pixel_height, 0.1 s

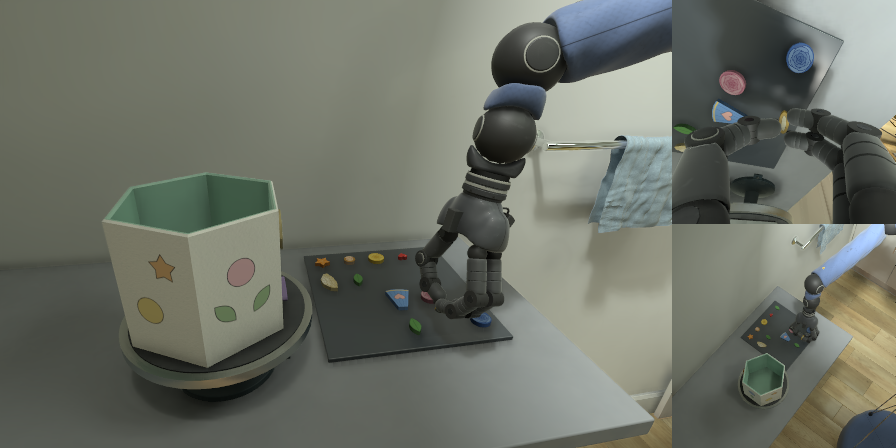R 172 358 489, -21 97 -13, 44 -2 -90, 4, tips 0 -15 159, 15 13 160, -15 11 160. Camera 408, 1 42 91, 100 -2 0

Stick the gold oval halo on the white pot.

R426294077495480529496t500505497i500496498m500496498
